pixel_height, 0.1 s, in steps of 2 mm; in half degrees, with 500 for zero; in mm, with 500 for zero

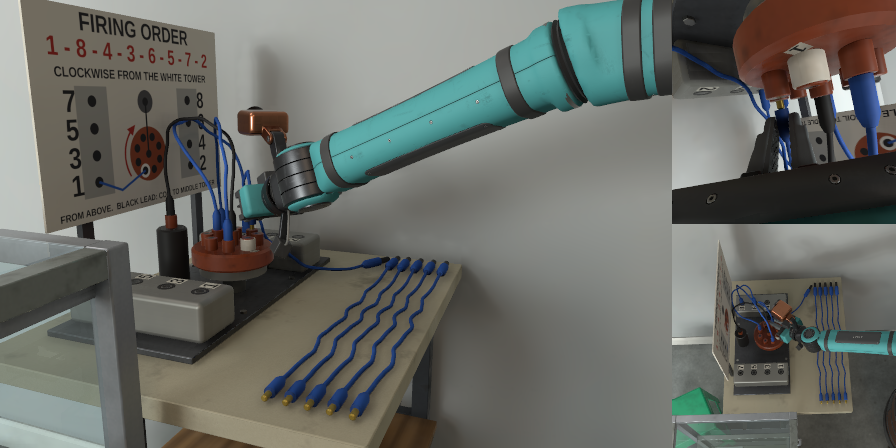R -143 201 949, -46 41 79, -86 -1 -50, 13. Camera 1142, 0 22 97, 100 0 0

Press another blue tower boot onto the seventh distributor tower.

R253218466499501499488
